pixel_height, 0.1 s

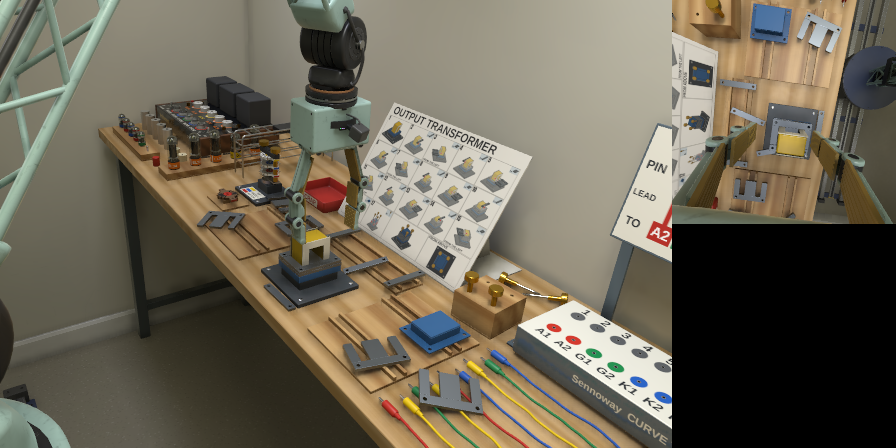R 4 506 1008, 0 100 1, -83 1 -56, 106. Camera 639, 2 45 89, 100 -5 0

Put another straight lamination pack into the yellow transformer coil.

R353215152499500500500
